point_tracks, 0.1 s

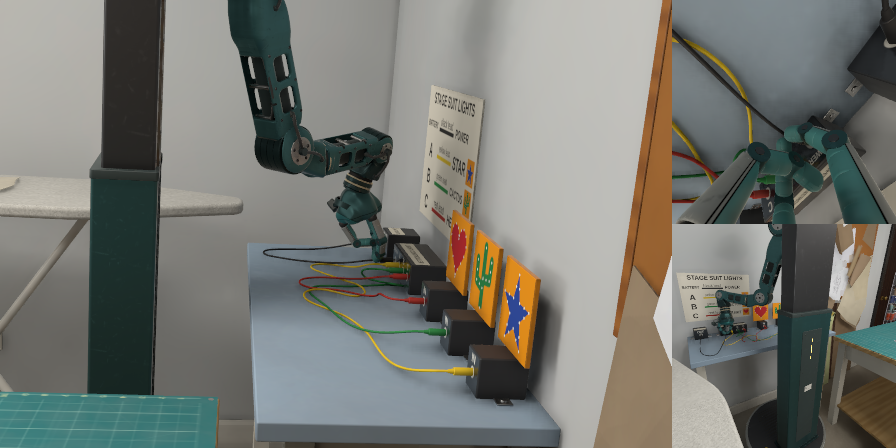R 81 72 1880, 30 92 24, 95 -32 4, 16, tips 0 30 107, 8 5 149, -8 4 148. Base. Camera 491, 7 -98 -21
0: (356.3, 204.6, 1.851)
1: (364.9, 258.8, 1.879)
2: (380.4, 253.6, 1.881)
3: (0.000, 0.030, 0.107)
4: (0.008, 0.005, 0.149)
5: (-0.008, 0.004, 0.148)
base: (0.000, 0.000, 0.000)

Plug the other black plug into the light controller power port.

0: (356.3, 204.6, 1.851)
1: (365.3, 258.7, 1.879)
2: (380.1, 253.6, 1.881)
3: (0.000, 0.029, 0.104)
4: (-0.007, -0.004, 0.138)
5: (0.007, -0.005, 0.137)
